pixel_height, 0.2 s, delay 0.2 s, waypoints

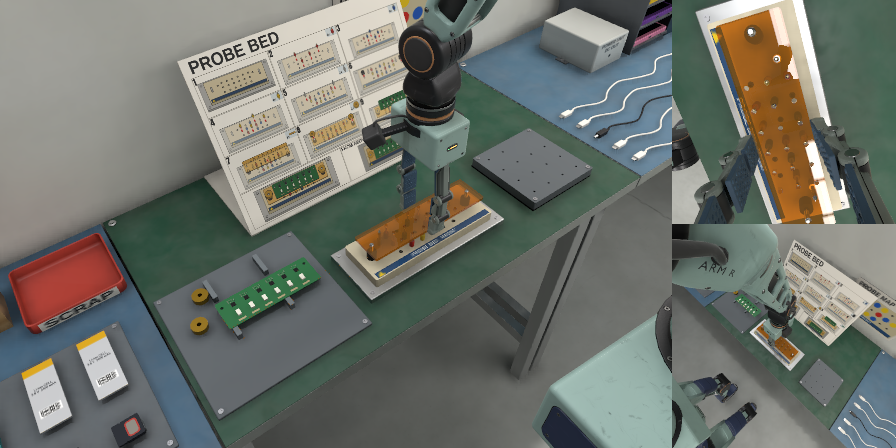R 105 615 610, 1 100 0, -56 0 83, 55. Base. Camera 690, -4 72 69, 100 5 0

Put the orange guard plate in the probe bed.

R421213063500500500491 B500500500
